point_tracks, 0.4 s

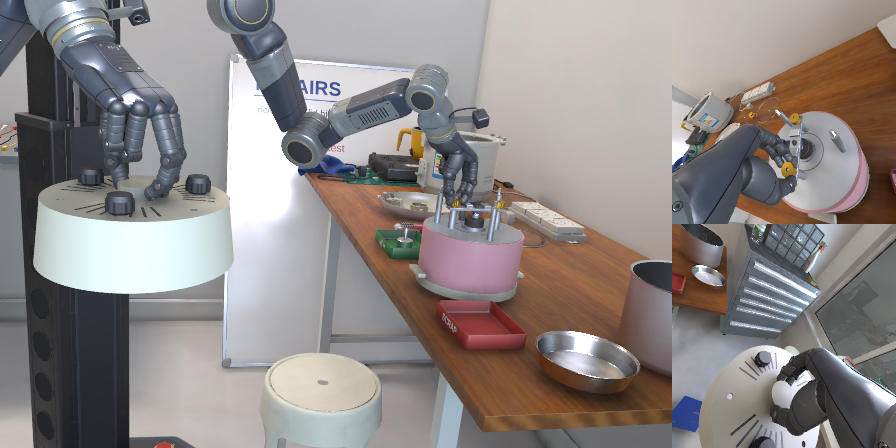R -202 -44 644, -9 96 28, 89 20 -41, 32, tips 14 24 124, 23 70 125, 6 71 125, -10 43 56, -22 42 51. L 235 -52 1234, -9 96 28, -72 13 -68, 17, tips 15 -31 124, 24 -62 125, 6 -63 125, -11 -43 56, -22 -42 51. Base. Camera 460, 9 -96 -28
0: (138.8, 59.5, 0.611)
1: (119.6, 175.4, 0.655)
2: (158.0, 184.3, 0.634)
3: (0.014, 0.024, 0.124)
4: (0.023, 0.070, 0.125)
5: (0.006, 0.071, 0.125)
6: (-0.010, 0.043, 0.056)
7: (-0.022, 0.042, 0.051)
10: (463.2, 135.8, 1.201)
11: (448.8, 197.6, 1.222)
12: (459.8, 195.6, 1.247)
13: (0.015, -0.031, 0.124)
14: (0.024, -0.062, 0.125)
15: (0.006, -0.063, 0.125)
16: (-0.011, -0.043, 0.056)
17: (-0.022, -0.042, 0.051)
base: (0.000, 0.000, 0.000)

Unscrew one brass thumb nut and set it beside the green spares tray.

0: (138.5, 58.7, 0.611)
1: (124.6, 175.9, 0.652)
2: (152.1, 182.2, 0.637)
3: (0.017, 0.050, 0.116)
4: (0.021, 0.055, 0.121)
5: (0.006, 0.058, 0.120)
7: (-0.021, 0.041, 0.052)
10: (463.7, 132.3, 1.201)
11: (444.6, 192.6, 1.231)
12: (464.5, 193.9, 1.236)
13: (0.016, -0.030, 0.124)
14: (0.024, -0.064, 0.125)
15: (0.006, -0.065, 0.125)
